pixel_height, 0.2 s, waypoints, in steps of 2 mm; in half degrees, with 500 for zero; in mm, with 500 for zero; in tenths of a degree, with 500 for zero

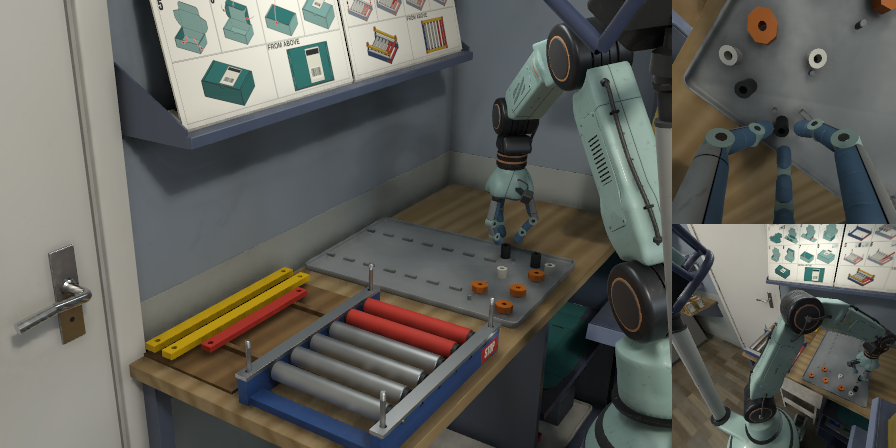R 346 620 1498, 0 100 0, -94 0 35, 28, tips 0 -23 147, 19 11 146, -19 11 146. Base. Camera 1527, 0 37 93, 100 1 0

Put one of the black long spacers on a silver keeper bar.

R506235452500498500499t500499500i500500500m500500500
